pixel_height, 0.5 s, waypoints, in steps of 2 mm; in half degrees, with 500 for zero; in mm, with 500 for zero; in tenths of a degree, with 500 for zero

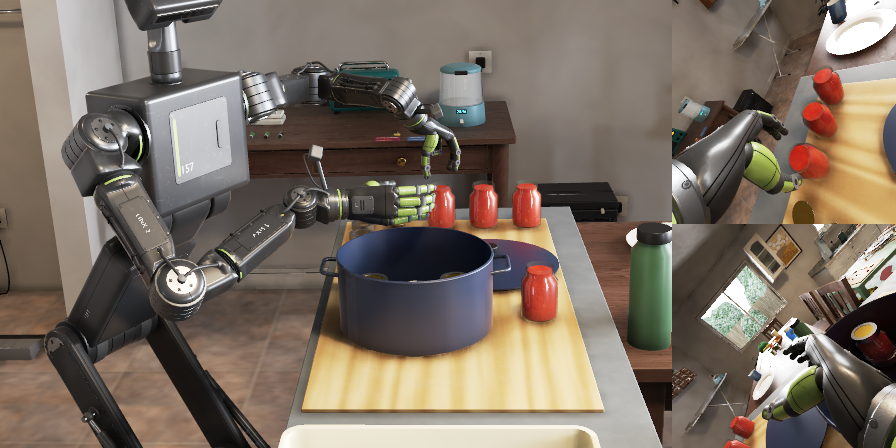R 113 600 1922, 70 7 71, 72 -5 -70, 86, tips 15 -4 125, 21 98 125, 4 98 125, -13 98 121, -28 98 106. L 208 684 2326, 2 100 1, -78 2 -63, 64, tips 15 -7 124, 23 -87 126, 6 -86 125, -10 -40 66, -21 -39 60. Base. Camera 1634, -2 33 94, 100 5 0

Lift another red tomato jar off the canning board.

R409187517t500499500i500501500m500500500r500500500l500500500 L439185455500500499501t500500500i500500500m500500500r500500500l500500500 B500500500
